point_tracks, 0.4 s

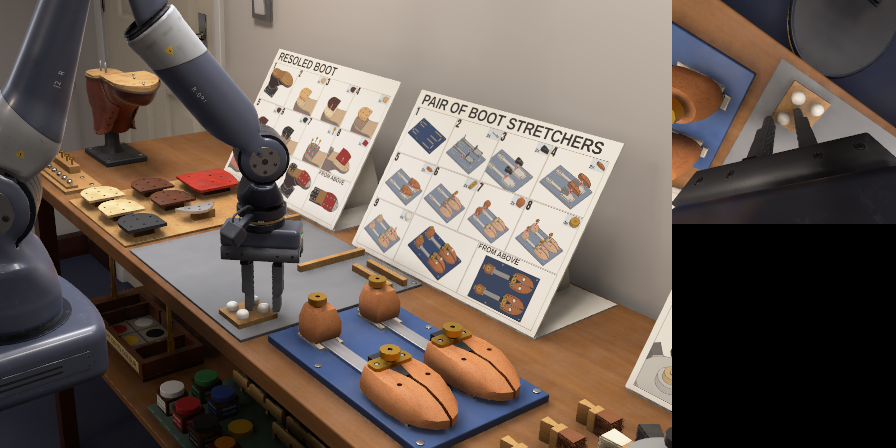R -106 113 1237, -2 93 36, -100 -5 8, 29. Base. Camera 577, 2 -93 -36
0: (261.0, 223.6, 1.193)
1: (278.9, 301.4, 1.235)
2: (245.7, 299.5, 1.238)
base: (0.000, 0.000, 0.000)

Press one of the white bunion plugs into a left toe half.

0: (260.6, 223.5, 1.193)
1: (268.7, 300.8, 1.235)
2: (255.1, 300.0, 1.237)
